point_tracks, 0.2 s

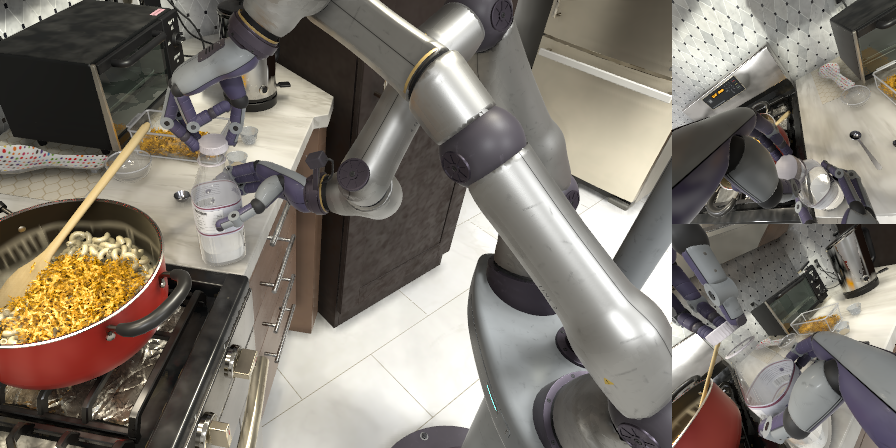R -186 -30 782, -89 46 -8, -38 -61 70, 71, tips 18 4 137, 26 91 138, 5 92 139, -15 90 134. L -179 -125 704, -6 77 63, 98 -7 17, 34, tips 16 -24 137, 24 -73 138, 5 -75 138, -11 -28 71. Camera 579, 6 -77 -64
0: (285.5, 170.4, 0.791)
1: (224.1, 221.6, 0.750)
2: (212.1, 188.2, 0.814)
3: (0.018, 0.004, 0.137)
4: (0.026, 0.091, 0.138)
5: (0.005, 0.092, 0.139)
6: (-0.015, 0.090, 0.134)
10: (200.4, 52.5, 0.629)
11: (229.0, 135.1, 0.709)
12: (190.6, 136.5, 0.700)
13: (0.016, -0.024, 0.137)
14: (0.024, -0.073, 0.138)
15: (0.005, -0.075, 0.138)
16: (-0.011, -0.028, 0.071)

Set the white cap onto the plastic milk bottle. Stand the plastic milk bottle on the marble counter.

0: (285.4, 170.6, 0.792)
1: (223.9, 221.2, 0.751)
2: (212.3, 189.1, 0.813)
3: (0.017, 0.007, 0.137)
5: (0.005, 0.090, 0.138)
6: (-0.015, 0.092, 0.134)
10: (200.3, 52.8, 0.629)
11: (223.9, 135.6, 0.708)
12: (195.8, 136.5, 0.701)
13: (0.018, -0.046, 0.131)
14: (0.023, -0.060, 0.134)
15: (0.005, -0.065, 0.135)
